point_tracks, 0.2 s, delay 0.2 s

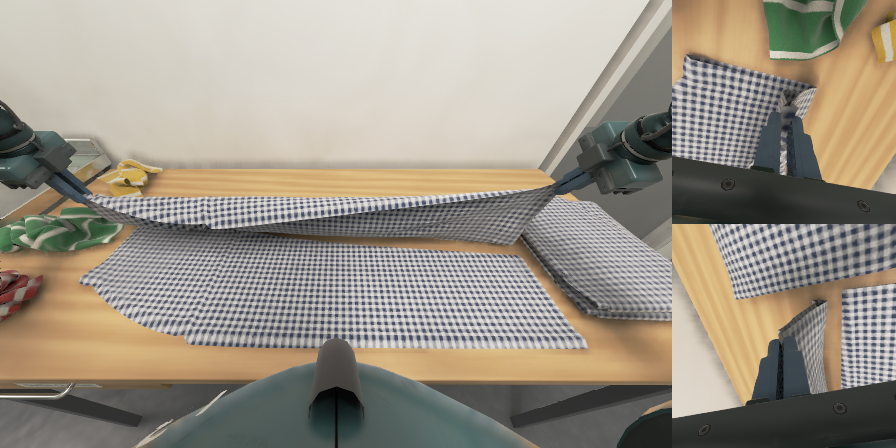R 458 -74 470, -1 35 94, -1 94 -35, 2. L -557 -64 508, 0 59 81, 0 -81 59, 8. Base. Head 0 43. Camera 1280, 0 -73 -68
0: (633.6, 147.5, 0.357)
1: (559.9, 181.3, 0.474)
2: (563.5, 191.1, 0.466)
10: (19.1, 147.1, 0.411)
11: (83.8, 189.3, 0.516)
12: (75.5, 198.7, 0.500)
base: (0.000, 0.000, 0.000)
head: (0.001, 0.752)

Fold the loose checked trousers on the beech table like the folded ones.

0: (648.0, 175.7, 0.341)
1: (568.0, 201.8, 0.458)
2: (571.2, 211.5, 0.452)
10: (15.8, 160.6, 0.408)
11: (80.7, 201.6, 0.511)
12: (73.1, 210.1, 0.497)
